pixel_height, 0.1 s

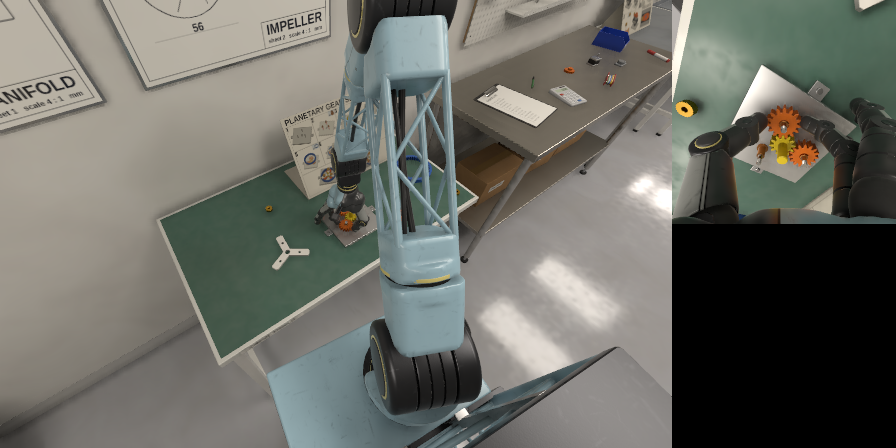R 34 829 638, 0 100 -1, -90 1 43, 43, tips 0 -34 176, 30 94 176, 0 32 178, -30 95 176. Camera 868, 0 79 61, 100 0 0

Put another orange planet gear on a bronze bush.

R345223036500500500491t500502500i500500500m500497500
